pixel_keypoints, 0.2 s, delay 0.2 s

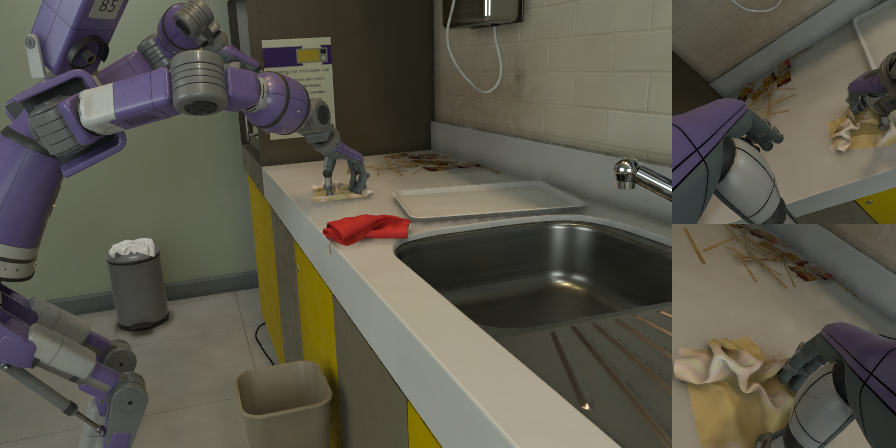R 15 -82 1387, -1 92 40, 78 -24 57, 54, tips 17 12 125, 21 81 125, 4 82 125, -12 76 122. L -211 -296 1394, 6 96 27, -89 17 -42, 96, tips 15 12 123, 21 -106 124, 4 -106 125, -13 -107 122. Camera 1192, -6 -96 -27

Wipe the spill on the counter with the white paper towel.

R523377493510454494531445492t498499500i500498500m500498500r500499500 L407239500
